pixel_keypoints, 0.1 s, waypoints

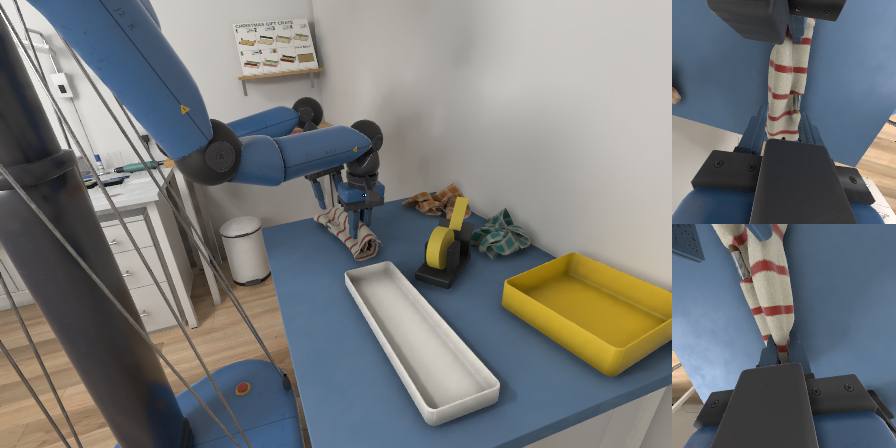R 54 17 808, -2 86 52, 93 -17 32, 17. L -10 -60 882, 26 91 33, -91 35 -23, 46. Base. Camera 397, -10 -90 -42

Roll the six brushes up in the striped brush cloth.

R524440499516510502526507498 L483397501484470501507458501 B500501500
